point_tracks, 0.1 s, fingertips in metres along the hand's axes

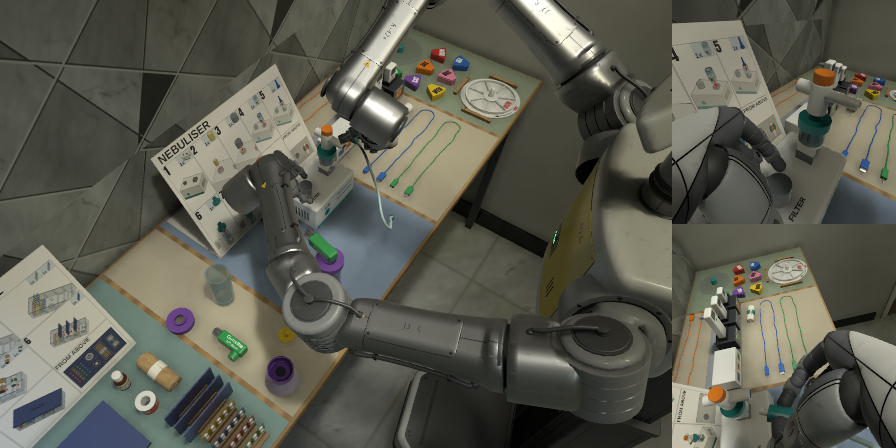R 34 -177 1076, -59 15 79, 78 -16 61, 1, tips 18 38 122, 20 62 124, 7 49 68, -11 47 60. L -72 -89 1232, 59 35 73, 24 79 -57, 38, tips 13 -14 134, 16 -89 135, 7 -47 80, -11 -44 72. Base. Camera 1915, 2 -59 -81
0: (390.0, 120.6, 0.980)
1: (347.4, 138.4, 1.070)
2: (355.0, 137.8, 1.082)
3 thumb: (0.018, 0.038, 0.122)
4 index: (0.020, 0.062, 0.124)
5 middle: (0.007, 0.049, 0.068)
6 ring: (-0.011, 0.047, 0.060)
10: (270.9, 164.0, 1.144)
11: (307.5, 194.8, 1.215)
12: (302.5, 176.6, 1.248)
13 thumb: (0.013, -0.014, 0.134)
14 index: (0.016, -0.089, 0.135)
15 middle: (0.007, -0.047, 0.080)
16 ring: (-0.011, -0.044, 0.072)
base: (0.000, 0.000, 0.000)

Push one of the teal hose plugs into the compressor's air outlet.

0: (389.3, 120.5, 0.981)
1: (346.4, 139.1, 1.069)
2: (353.6, 138.5, 1.081)
3 thumb: (0.019, 0.052, 0.117)
4 index: (0.022, 0.049, 0.117)
5 middle: (0.007, 0.048, 0.068)
6 ring: (-0.011, 0.046, 0.061)
10: (271.0, 163.8, 1.144)
11: (307.5, 194.8, 1.215)
12: (302.5, 176.5, 1.248)
13 thumb: (0.013, -0.013, 0.134)
15 middle: (0.007, -0.047, 0.081)
